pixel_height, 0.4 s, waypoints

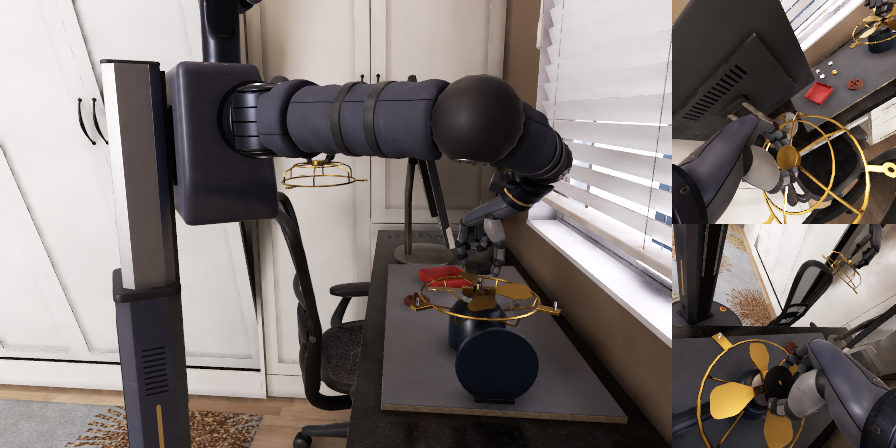R 256 276 828, 0 100 0, -61 0 79, 31, tips 15 14 125, 15 77 126, 6 44 73, -10 41 64, -21 40 58. L -54 129 1357, -1 100 0, -100 -1 8, 33, tips 15 -24 124, 23 -71 126, 7 -72 125, -10 -43 56, -22 -42 51. Base. Camera 454, 0 23 97, 100 2 0

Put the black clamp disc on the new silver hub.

R478271164500500500497t500503500i500498500m500500499r500500500l500500500 L317158326500500500485t502481495i501510498m498510496r500500500l500500500 B500500500
